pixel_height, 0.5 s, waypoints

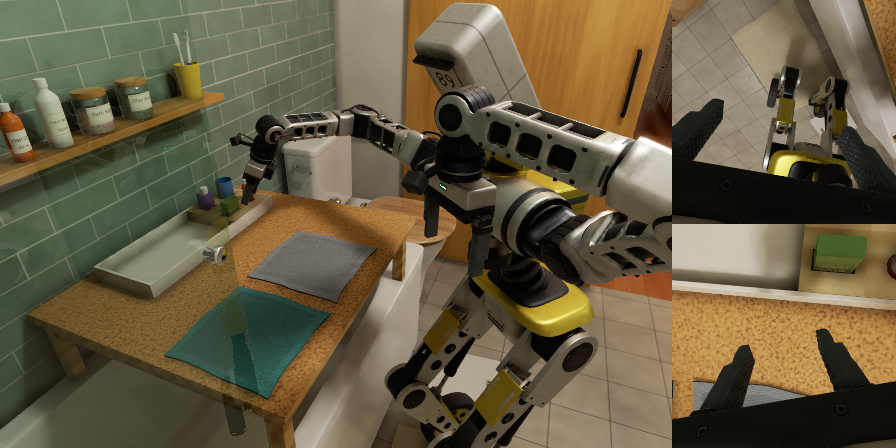R -270 537 1151, -40 91 8, 14 -3 99, 61. L 161 374 581, 0 100 0, -35 0 94, 110. Base. Camera 689, -2 49 87, 100 4 0

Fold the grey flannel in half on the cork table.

R277221122508438476487 L451247315 B500500500
